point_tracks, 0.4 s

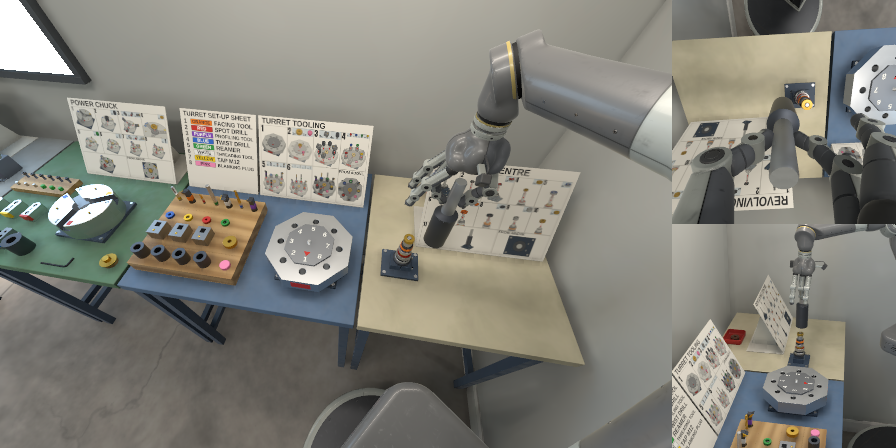R 274 -60 621, 0 62 79, -96 -21 16, 22, tips 0 -24 175, 30 95 176, 0 21 178, -30 94 176. Base. Head 46 52. Camera 1636, 0 -61 -79
0: (473.3, 155.3, 0.526)
1: (461.6, 199.0, 0.617)
2: (443.1, 195.5, 0.624)
3: (0.000, -0.024, 0.175)
4: (0.030, 0.095, 0.176)
5: (0.000, 0.021, 0.178)
6: (-0.030, 0.094, 0.176)
base: (0.000, 0.000, 0.000)
head: (0.801, 0.908)

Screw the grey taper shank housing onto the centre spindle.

0: (443.2, 145.1, 0.517)
1: (432.5, 190.3, 0.609)
2: (420.6, 188.1, 0.614)
3: (0.000, 0.006, 0.161)
5: (0.000, -0.027, 0.149)
6: (-0.030, 0.095, 0.176)
